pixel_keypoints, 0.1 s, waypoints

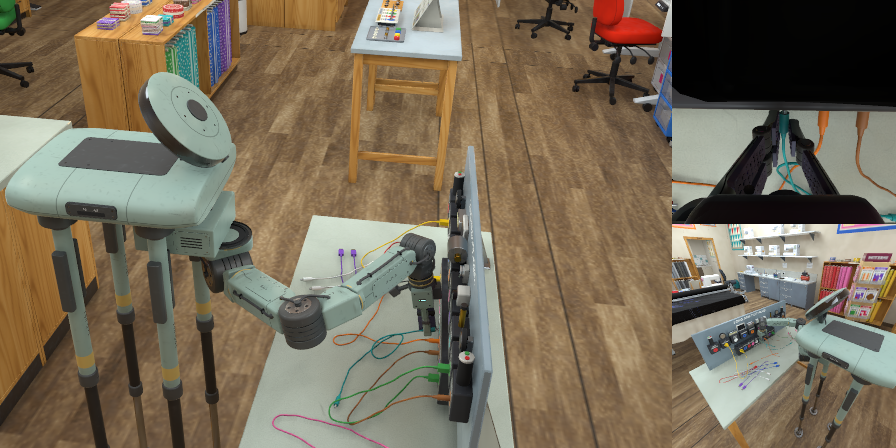R 240 272 1865, 16 86 49, -12 51 -85, 10. Base. Camera 1259, 3 -86 -52

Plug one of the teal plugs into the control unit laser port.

R587597500592649497591656502 B501500500
